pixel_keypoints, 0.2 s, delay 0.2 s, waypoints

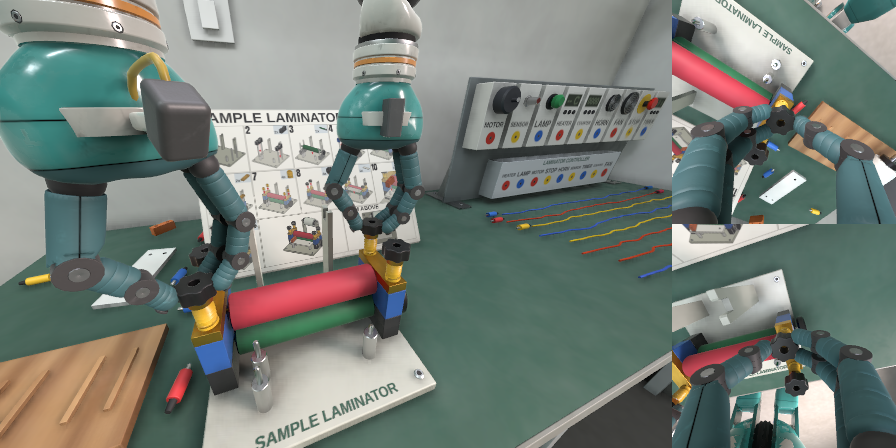R 45 -6 289, -1 90 43, 99 -5 12, 19, tips 0 -20 145, 12 15 145, -12 17 146. L -118 45 181, 1 90 44, -65 34 -68, 19, tips 0 17 145, 12 -20 146, -12 -18 147. Base. Head 0 26. Camera 265, 0 -90 -44

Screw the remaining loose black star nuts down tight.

R544334495525490507546491485t500503499i500498499m500497499 L288333506332589552367575457t500482492i500517494m500516494 B500500500 E500500
